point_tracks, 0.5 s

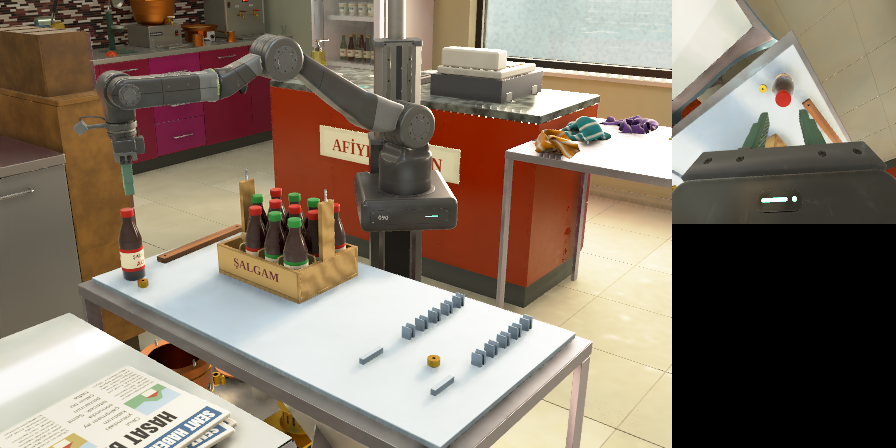R -476 -86 1686, 2 94 34, -33 -32 89, 43. Base. Camera 724, -2 -94 -34
0: (121.3, 134.3, 1.645)
1: (128.7, 189.3, 1.658)
2: (126.7, 181.9, 1.714)
base: (0.000, 0.000, 0.000)

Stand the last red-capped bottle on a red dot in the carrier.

0: (118.2, 144.1, 1.651)
1: (125.6, 198.9, 1.664)
2: (123.2, 191.3, 1.720)
